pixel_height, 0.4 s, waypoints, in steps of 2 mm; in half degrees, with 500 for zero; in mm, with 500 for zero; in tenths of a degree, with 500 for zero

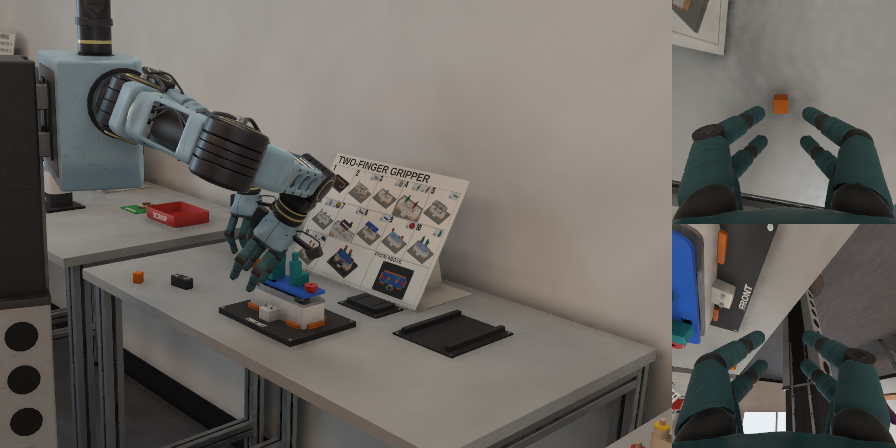R -141 469 1452, -48 86 16, -30 0 -95, 38, tips 19 -27 131, 19 27 131, -19 27 131, -19 -27 131. L -193 553 1928, 0 100 0, -51 0 -86, 38, tips 18 27 131, 19 -28 131, -19 -27 131, -19 27 131. Base. Camera 1422, 1 25 97, 100 -4 0

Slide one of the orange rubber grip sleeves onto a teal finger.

R203266463500500500499t500500500i500500500m500500500r500500500 L247246434500500500501i500500500m500500500r500500500 B500500500
